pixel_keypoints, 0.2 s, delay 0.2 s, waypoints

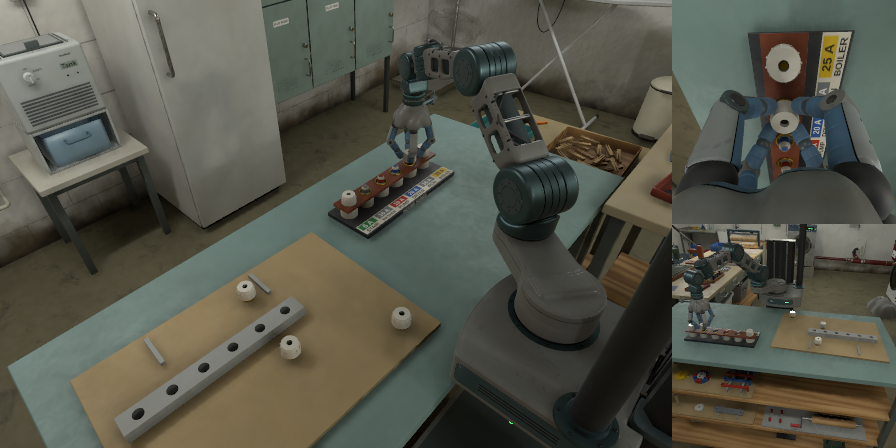R 218 -211 1314, 5 77 64, -1 64 -77, 32, tips 0 -25 157, 26 0 157, 0 26 157, -25 0 157. Base. Camera 771, -4 -77 -64

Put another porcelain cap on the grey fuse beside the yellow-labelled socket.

R575338502572389497572398506t500509496i486500494m500485494r516500493 B500500500
